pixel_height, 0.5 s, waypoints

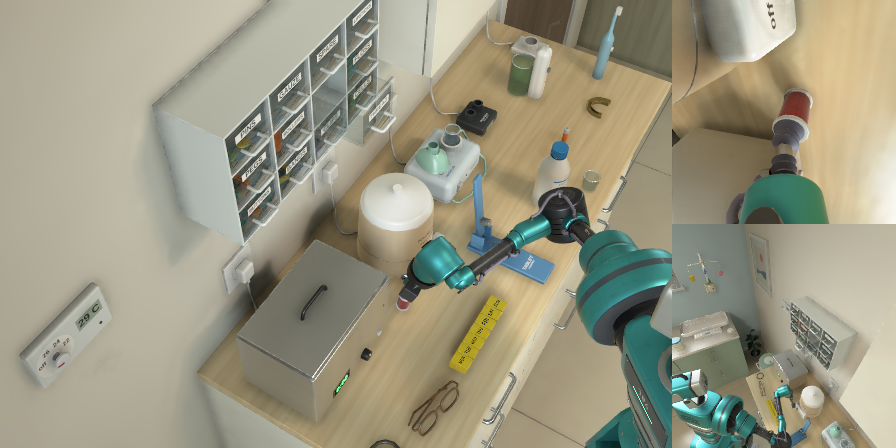R 106 1423 945, -32 93 16, 83 36 -43, 0. Camera 1466, -2 78 62, 100 3 0

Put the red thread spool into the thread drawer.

R408274122508500515500
